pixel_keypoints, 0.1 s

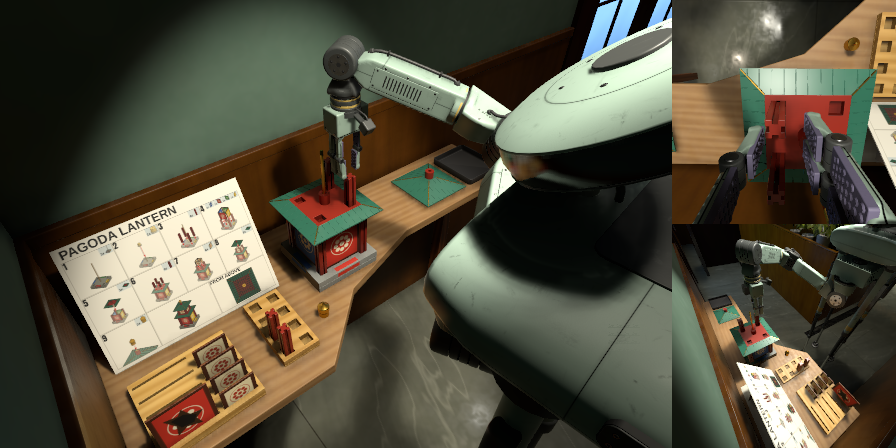R 25 -137 1034, 4 75 66, -80 41 -43, 35. Base. Camera 889, -4 -75 -66

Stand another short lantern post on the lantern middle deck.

R498351475511415478489430475 B500500500
